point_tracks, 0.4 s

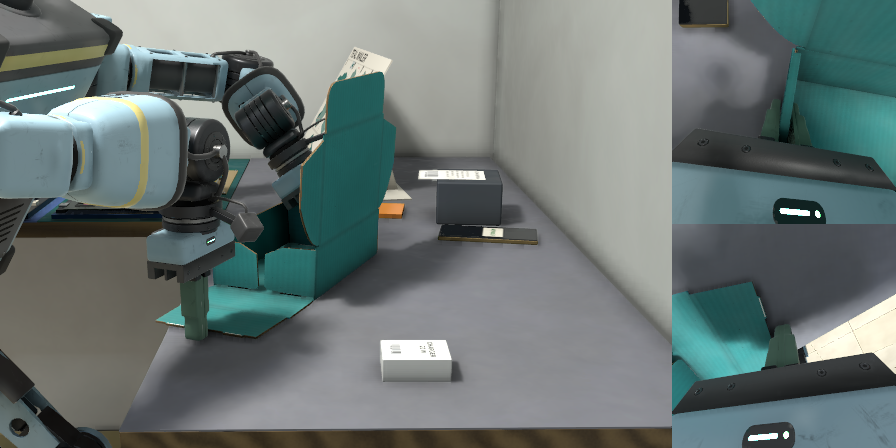R -161 120 1004, 0 97 25, -39 23 -89, 0. L 10 12 1340, 57 82 4, -41 33 -85, 12. Base. Camera 383, 0 -97 -26
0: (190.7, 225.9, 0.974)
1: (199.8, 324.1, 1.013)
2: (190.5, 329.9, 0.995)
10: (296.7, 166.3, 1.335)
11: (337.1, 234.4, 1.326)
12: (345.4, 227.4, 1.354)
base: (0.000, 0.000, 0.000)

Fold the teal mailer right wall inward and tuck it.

0: (195.4, 227.2, 0.981)
1: (204.1, 324.6, 1.020)
2: (195.0, 330.4, 1.002)
10: (294.8, 175.3, 1.327)
11: (338.0, 241.9, 1.329)
12: (344.6, 234.7, 1.351)
